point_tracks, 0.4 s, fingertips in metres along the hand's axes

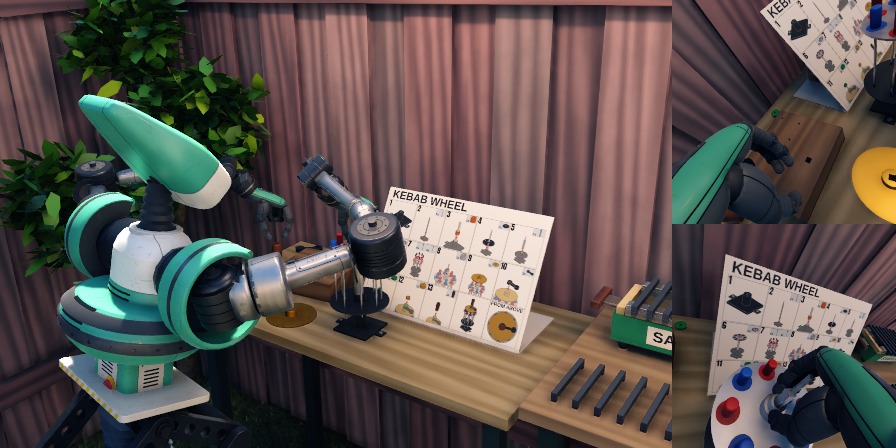R 49 31 1716, 1 86 51, 94 -18 29, 15, tips 16 31 124, 24 62 125, 6 60 125, -10 43 56, -22 42 51. L -159 27 1949, 11 97 20, -92 17 -35, 28, tips 15 -25 124, 23 -68 125, 6 -68 125, -10 -40 66, -22 -39 59. Base. Camera 888, -5 -93 -36
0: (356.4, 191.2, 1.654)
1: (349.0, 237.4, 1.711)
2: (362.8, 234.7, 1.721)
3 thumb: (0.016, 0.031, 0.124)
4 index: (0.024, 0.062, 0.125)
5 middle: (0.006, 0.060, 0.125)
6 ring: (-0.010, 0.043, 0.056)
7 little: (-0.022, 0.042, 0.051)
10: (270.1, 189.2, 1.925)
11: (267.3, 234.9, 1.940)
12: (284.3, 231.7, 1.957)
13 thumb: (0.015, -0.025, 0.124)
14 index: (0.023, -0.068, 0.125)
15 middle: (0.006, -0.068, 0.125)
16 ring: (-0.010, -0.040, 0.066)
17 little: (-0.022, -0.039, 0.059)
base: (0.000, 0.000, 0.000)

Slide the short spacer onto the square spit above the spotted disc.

0: (356.4, 190.7, 1.654)
1: (348.4, 237.1, 1.710)
2: (363.4, 234.1, 1.721)
3 thumb: (0.015, 0.029, 0.124)
4 index: (0.024, 0.063, 0.125)
5 middle: (0.006, 0.061, 0.125)
6 ring: (-0.010, 0.043, 0.055)
10: (274.7, 209.8, 1.894)
11: (267.6, 256.6, 1.908)
12: (292.5, 251.8, 1.931)
13 thumb: (0.015, -0.015, 0.124)
14 index: (0.023, -0.078, 0.125)
15 middle: (0.006, -0.079, 0.125)
17 little: (-0.021, -0.040, 0.059)
